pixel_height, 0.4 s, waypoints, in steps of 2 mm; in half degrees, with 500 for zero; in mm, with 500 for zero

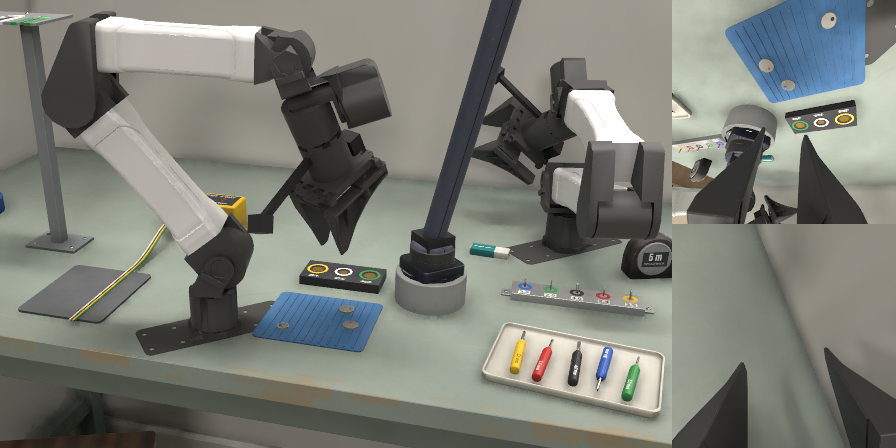R 255 386 1342, -54 52 66, 39 -54 75, 75. L -4 411 933, 32 90 30, -67 -1 74, 36. Camera 1368, 0 38 92, 100 0 0

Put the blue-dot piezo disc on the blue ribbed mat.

done
